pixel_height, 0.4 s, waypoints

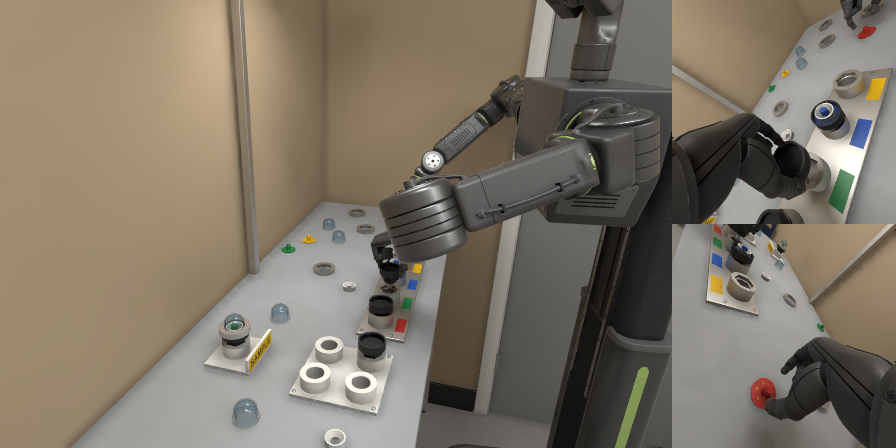R 211 503 1269, 0 100 0, -87 0 -49, 23, tips 12 14 104, 12 64 105, 5 37 62, -8 34 56, -18 33 50. L 123 457 896, 0 100 0, 70 0 -72, 30, tips 12 -9 105, 13 -66 105, 5 -38 52, -9 -36 47, -18 -35 43. Base. Camera 547, 0 37 93, 100 -1 0

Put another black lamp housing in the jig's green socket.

R404230024500500500490t500507500i500493500m500500500r500500500l501499501 L388276068500500500485t501484498i502516497m500500500r500500500l500500500 B500500500
